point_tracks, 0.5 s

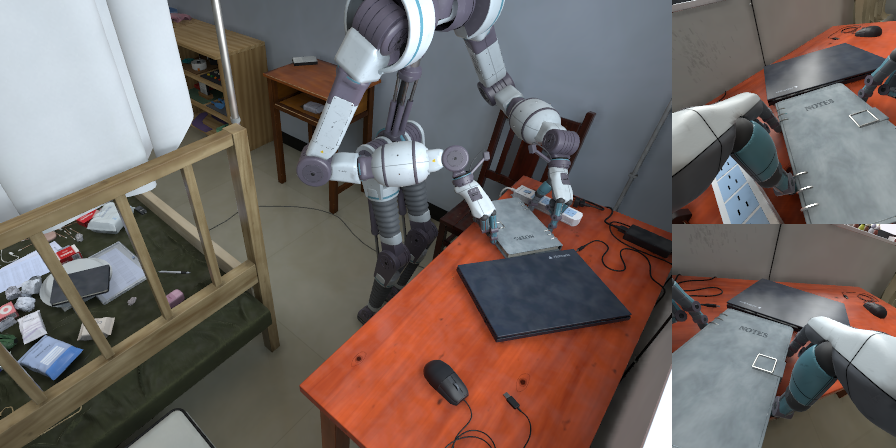R 482 12 1369, 33 68 65, 19 63 -75, 61, tips 16 3 154, 20 113 155, 8 54 83. L 676 -21 1406, -29 78 55, -27 -62 74, 62, tips 14 -2 153, 20 -114 155, 8 -54 83. Base. Camera 1323, -1 -77 -64
0: (480.5, 200.2, 1.291)
1: (478.8, 219.1, 1.400)
2: (490.2, 235.0, 1.339)
3: (0.016, 0.003, 0.154)
4: (0.020, 0.113, 0.155)
5: (0.008, 0.054, 0.083)
10: (560.3, 186.5, 1.340)
11: (531.5, 209.2, 1.436)
12: (547.0, 224.2, 1.375)
13: (0.014, -0.002, 0.153)
14: (0.020, -0.114, 0.155)
15: (0.008, -0.054, 0.083)
base: (0.000, 0.000, 0.000)

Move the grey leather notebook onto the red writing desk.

0: (478.4, 199.6, 1.287)
1: (476.6, 217.9, 1.398)
2: (488.7, 235.0, 1.333)
3: (0.021, -0.002, 0.153)
4: (0.021, 0.117, 0.155)
5: (0.008, 0.054, 0.090)
10: (562.6, 185.3, 1.339)
11: (533.1, 207.7, 1.437)
12: (549.6, 223.6, 1.373)
13: (0.021, 0.002, 0.153)
14: (0.021, -0.118, 0.155)
15: (0.008, -0.054, 0.090)
